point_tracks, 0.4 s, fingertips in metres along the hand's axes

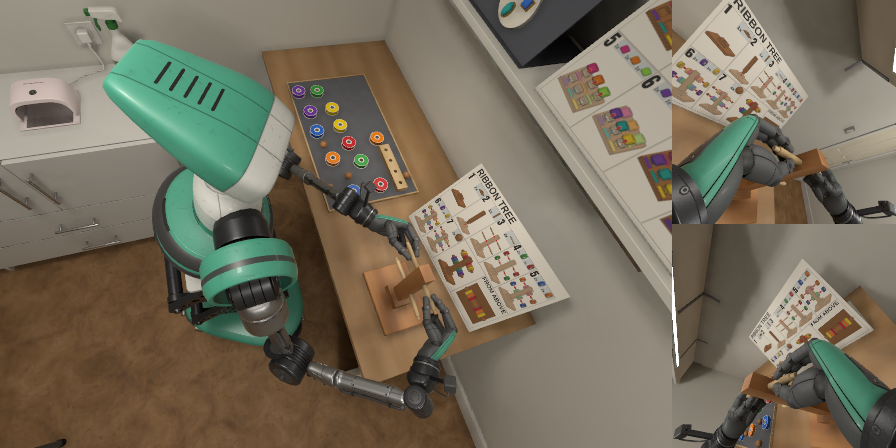R 230 188 781, -23 -89 39, 92 -7 39, 2, tips 16 37 124, 24 54 125, 6 55 125, -10 43 56, -22 42 51. L 193 80 831, 35 86 -38, -88 17 -43, 2, tips 16 -37 123, 24 -57 126, 6 -50 125, -10 -43 56, -22 -42 51. Base. Camera 1783, 13 -42 -90
0: (447.6, 351.7, 0.734)
1: (425.6, 300.9, 0.776)
2: (433.0, 299.4, 0.785)
3 thumb: (0.016, 0.037, 0.124)
4 index: (0.024, 0.054, 0.125)
5 middle: (0.006, 0.055, 0.125)
6 ring: (-0.010, 0.043, 0.056)
7 little: (-0.022, 0.042, 0.051)
10: (390.2, 214.6, 0.876)
11: (406.3, 254.6, 0.826)
12: (412.8, 252.8, 0.835)
13 thumb: (0.016, -0.037, 0.123)
14 index: (0.024, -0.057, 0.126)
15 middle: (0.006, -0.050, 0.125)
16 ring: (-0.010, -0.043, 0.056)
17 little: (-0.022, -0.042, 0.051)
base: (0.000, 0.000, 0.000)

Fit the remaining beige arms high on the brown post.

0: (446.9, 350.0, 0.735)
1: (425.4, 299.3, 0.778)
2: (432.0, 298.0, 0.786)
3 thumb: (0.015, 0.047, 0.120)
4 index: (0.023, 0.049, 0.124)
5 middle: (0.006, 0.049, 0.122)
10: (391.3, 217.0, 0.873)
11: (407.8, 257.2, 0.823)
12: (413.8, 255.5, 0.832)
13 thumb: (0.017, -0.043, 0.121)
14 index: (0.022, -0.050, 0.122)
15 middle: (0.007, -0.051, 0.125)
16 ring: (-0.010, -0.043, 0.055)
17 little: (-0.021, -0.041, 0.052)
